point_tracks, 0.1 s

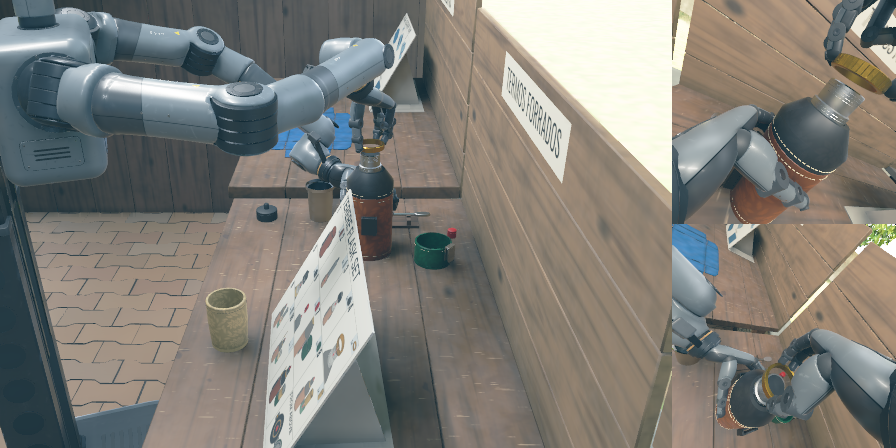R 72 -175 1408, 1 89 46, 67 -35 66, 50, tips 17 12 124, 26 78 125, 6 79 124, -14 43 57. L 73 -45 1480, 19 74 -64, -98 10 -18, 96, tips 16 11 122, 29 -103 124, 6 -102 124, -17 -99 121. Base. Camera 750, -1 -89 -46
0: (369.9, 83.3, 1.353)
1: (358.4, 144.1, 1.385)
2: (379.8, 135.2, 1.431)
3: (0.017, 0.012, 0.124)
4: (0.026, 0.078, 0.125)
5: (0.006, 0.079, 0.124)
6: (-0.014, 0.043, 0.057)
10: (356.7, 165.5, 1.557)
11: (342.5, 205.2, 1.469)
12: (393.6, 200.3, 1.490)
13: (0.016, 0.011, 0.122)
14: (0.029, -0.103, 0.124)
15: (0.006, -0.102, 0.124)
16: (-0.017, -0.099, 0.121)
base: (0.000, 0.000, 0.000)

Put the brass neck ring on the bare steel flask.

0: (370.2, 84.8, 1.355)
1: (360.8, 144.5, 1.391)
2: (377.7, 137.7, 1.428)
3: (0.019, 0.046, 0.116)
4: (0.025, 0.061, 0.122)
5: (0.006, 0.061, 0.119)
6: (-0.013, 0.043, 0.057)
10: (356.7, 165.6, 1.556)
11: (345.6, 205.0, 1.470)
12: (390.3, 200.9, 1.488)
13: (0.018, -0.023, 0.126)
14: (0.028, -0.085, 0.128)
15: (0.006, -0.087, 0.124)
16: (-0.017, -0.094, 0.122)
